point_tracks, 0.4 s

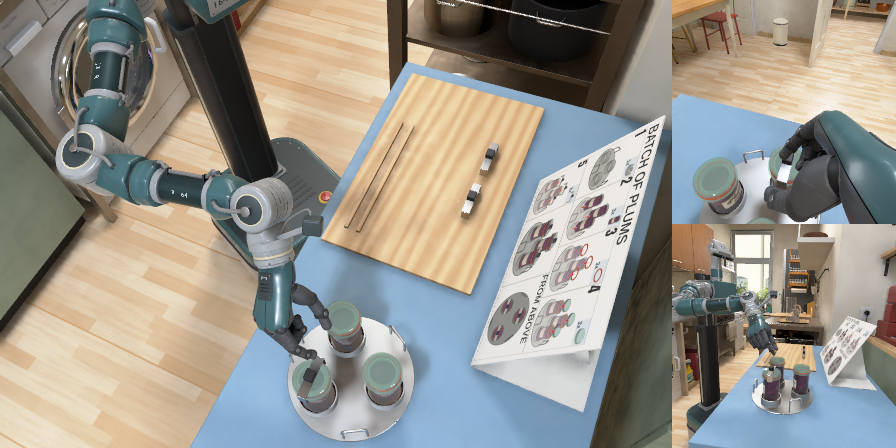R -29 173 926, 58 61 54, -43 79 -43, 20, tips 15 22 124, 15 71 126, 7 44 74, -10 41 65, -21 39 59. Camera 1052, -10 -51 -85
0: (265.6, 293.9, 0.861)
1: (322.0, 325.3, 0.935)
2: (310.1, 348.5, 0.918)
3: (0.015, 0.022, 0.124)
4: (0.015, 0.071, 0.126)
5: (0.007, 0.044, 0.074)
6: (-0.010, 0.041, 0.065)
7: (-0.021, 0.039, 0.059)

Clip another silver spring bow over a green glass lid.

0: (307.6, 236.3, 0.901)
1: (358.3, 270.8, 0.974)
2: (347.8, 291.8, 0.958)
6: (-0.010, 0.040, 0.066)
7: (-0.021, 0.039, 0.060)
